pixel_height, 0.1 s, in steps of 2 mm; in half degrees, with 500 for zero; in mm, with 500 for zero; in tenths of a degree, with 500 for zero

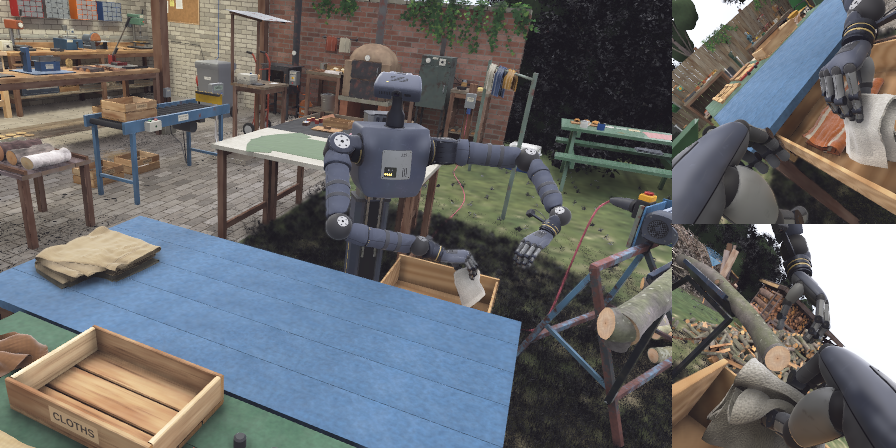R 571 816 1610, 62 77 -15, 75 -64 -17, 5, tips 22 30 125, 22 53 126, 5 48 125, -12 47 122, -27 49 109. L 731 739 1577, -21 97 -15, 77 26 58, 52, tips 15 -13 124, 21 -80 125, 4 -81 125, -12 -81 122, -28 -83 109. Base. Camera 1621, 3 38 93, 100 -9 0

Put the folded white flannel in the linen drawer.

R470275399501500501495t499547476i496471485m500490494r500501500l500501500 L521262441500500500501t500501500i500500500m500500500r500500500 B500500500
